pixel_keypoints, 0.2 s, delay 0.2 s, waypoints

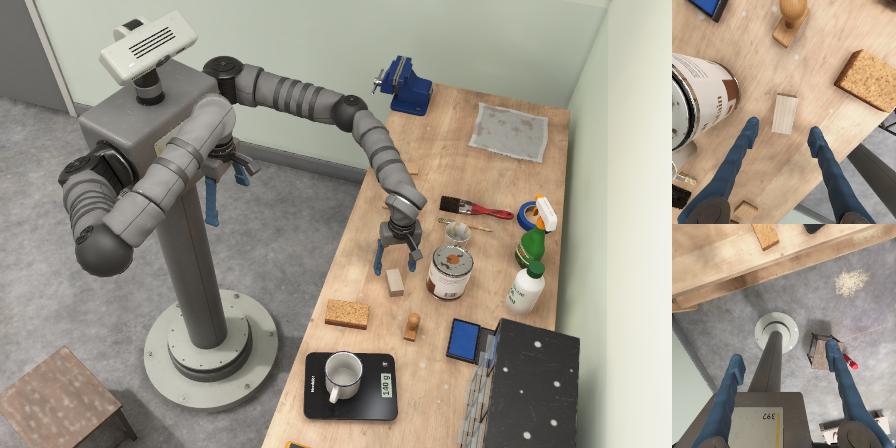R -251 -55 1372, -3 64 76, -41 69 -60, 124. L 157 112 1577, -3 66 75, -99 9 -12, 78. Camera 1344, 3 -64 -76

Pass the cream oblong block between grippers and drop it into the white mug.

R385407500 L562520502540565503575559503
